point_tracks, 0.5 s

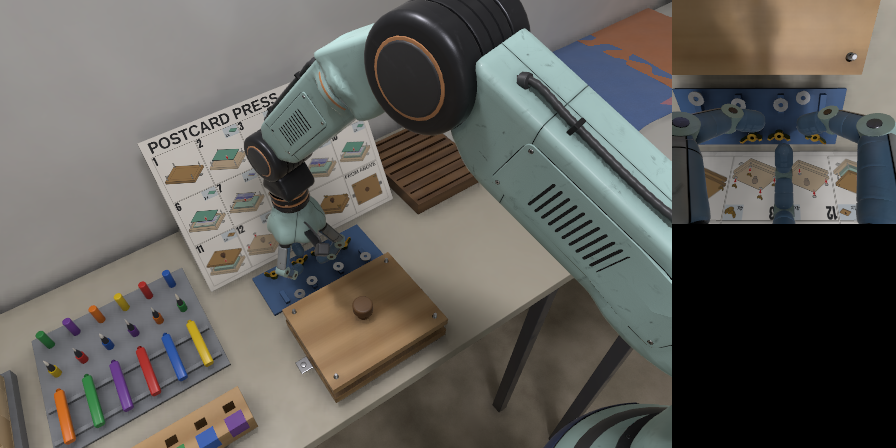R -53 67 886, 11 69 71, -99 9 7, 31, tips 0 -28 133, 18 11 133, -19 11 133. Base. Camera 1559, -8 -66 -75
0: (293.5, 213.0, 0.801)
1: (319.4, 259.9, 0.885)
2: (290.7, 262.3, 0.888)
3: (0.000, -0.028, 0.133)
4: (0.018, 0.011, 0.133)
5: (-0.019, 0.011, 0.133)
base: (0.000, 0.000, 0.000)

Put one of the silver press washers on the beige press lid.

0: (297.7, 219.5, 0.808)
1: (317.7, 263.8, 0.896)
2: (296.7, 265.2, 0.898)
3: (0.000, -0.018, 0.131)
4: (0.013, 0.007, 0.130)
5: (-0.013, 0.007, 0.130)
